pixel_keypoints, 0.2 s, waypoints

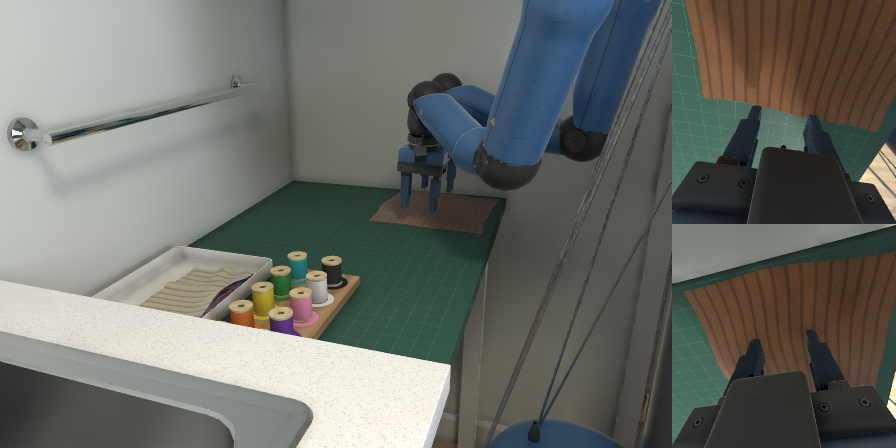R 245 -97 1366, -2 93 36, 92 16 -37, 50. L 180 -43 1223, -2 93 36, 92 16 -36, 51. Base. Camera 437, -3 -94 -35

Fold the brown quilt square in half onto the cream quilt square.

R608372513592442511620447511 L591395514605478513573472513 B500500500
